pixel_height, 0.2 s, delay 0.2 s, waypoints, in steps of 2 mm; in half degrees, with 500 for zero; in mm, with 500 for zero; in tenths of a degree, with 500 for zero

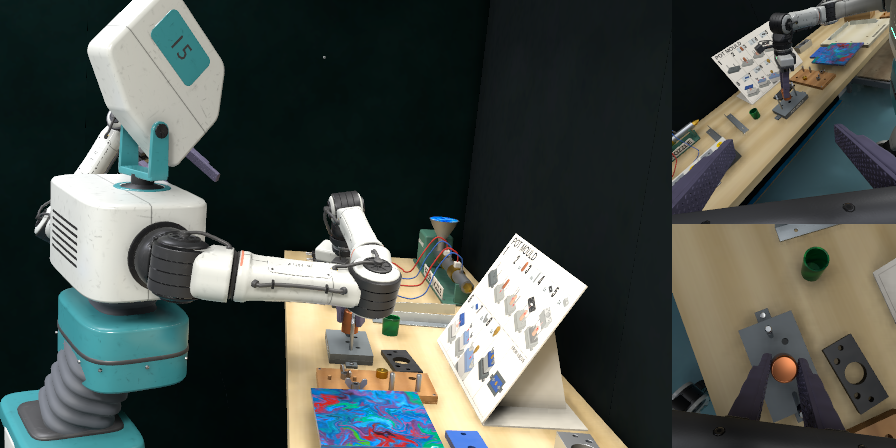R 74 516 1598, 13 96 27, 90 0 -44, 33. L -311 294 1827, 77 48 -43, -57 22 -79, 128. Base. Camera 1493, 2 19 98, 100 -8 0

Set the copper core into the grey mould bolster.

R350318486499499499467 L192183599 B500500500
